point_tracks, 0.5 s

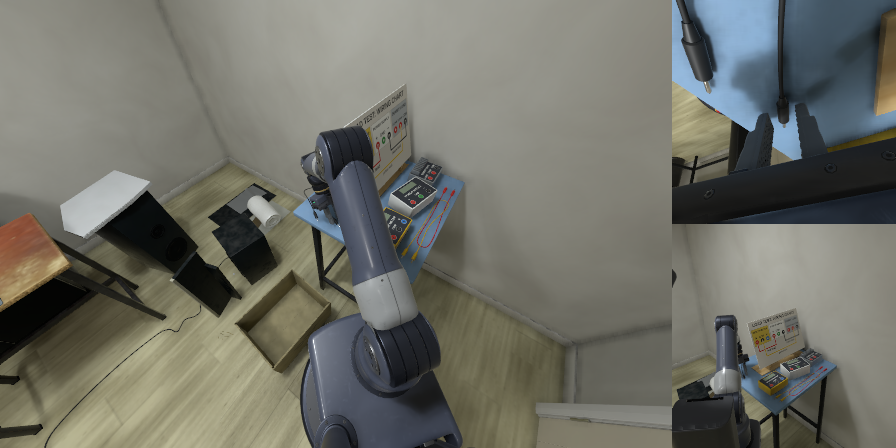R -4 -21 856, 32 81 49, 72 -55 43, 26. Base. Camera 687, 0 -61 -79
0: (323.0, 189.9, 0.797)
1: (329.6, 220.8, 0.846)
2: (338.2, 214.4, 0.866)
base: (0.000, 0.000, 0.000)

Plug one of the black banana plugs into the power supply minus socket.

0: (320.7, 190.7, 0.815)
1: (329.2, 221.7, 0.853)
2: (337.9, 215.3, 0.872)
